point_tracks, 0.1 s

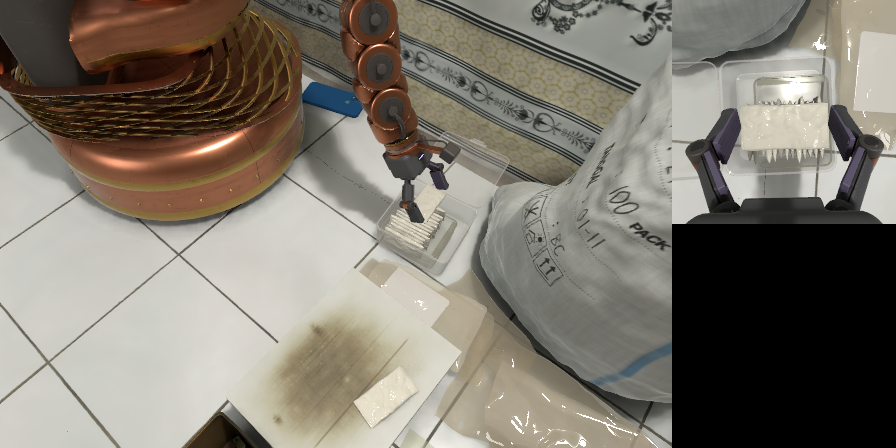R 181 -41 899, 45 73 52, -58 68 -46, 85. Camera 847, 0 -56 -83
0: (406.2, 151.2, 0.837)
1: (442.1, 184.3, 0.923)
2: (415.6, 220.2, 0.875)

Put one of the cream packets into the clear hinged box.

0: (404.1, 154.6, 0.853)
1: (439.0, 187.3, 0.937)
2: (416.5, 220.2, 0.892)
